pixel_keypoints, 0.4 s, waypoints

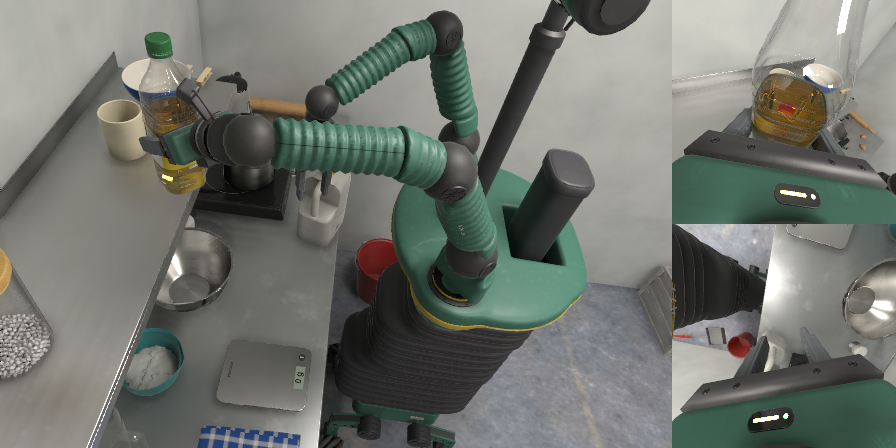R -60 -81 1202, -12 68 73, -92 20 -34, 54. L -288 -155 826, -67 -17 73, 70 -47 54, 76. Base. Camera 2072, 12 -68 -73

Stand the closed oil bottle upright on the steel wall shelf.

R479395500489447500462454500 L333371513319356502276387504 B500500500
